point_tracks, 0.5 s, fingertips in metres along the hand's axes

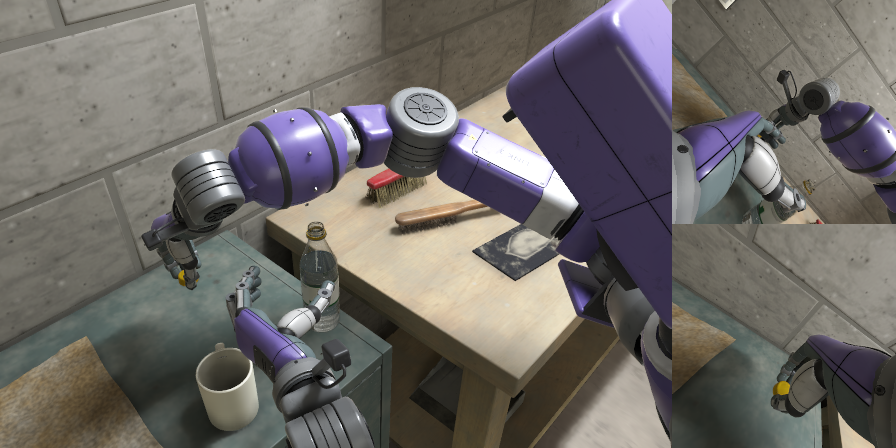R -225 75 830, 3 80 60, -67 -43 61, 21, tips 16 28 124, 21 63 125, 3 65 126, -12 58 122. L -58 74 692, 25 -54 80, 97 13 -21, 80, tips 15 1 125, 21 -94 126, 4 -94 125, -12 -95 122. Camera 1585, -4 -80 -59
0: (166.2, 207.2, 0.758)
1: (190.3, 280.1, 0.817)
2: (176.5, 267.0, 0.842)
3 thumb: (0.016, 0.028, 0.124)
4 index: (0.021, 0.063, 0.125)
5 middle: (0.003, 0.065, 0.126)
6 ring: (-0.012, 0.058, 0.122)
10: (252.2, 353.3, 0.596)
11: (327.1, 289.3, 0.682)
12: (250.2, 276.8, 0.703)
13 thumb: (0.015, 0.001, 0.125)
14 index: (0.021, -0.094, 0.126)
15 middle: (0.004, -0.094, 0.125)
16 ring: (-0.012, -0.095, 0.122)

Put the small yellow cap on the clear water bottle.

0: (213.8, 159.6, 0.727)
1: (235.2, 235.3, 0.792)
2: (220.6, 230.6, 0.803)
3 thumb: (0.016, 0.044, 0.120)
4 index: (0.020, 0.053, 0.123)
5 middle: (0.004, 0.059, 0.124)
10: (274.9, 343.1, 0.698)
11: (336.5, 292.0, 0.789)
12: (269.2, 280.4, 0.808)
14 index: (0.021, -0.095, 0.126)
15 middle: (0.004, -0.095, 0.125)
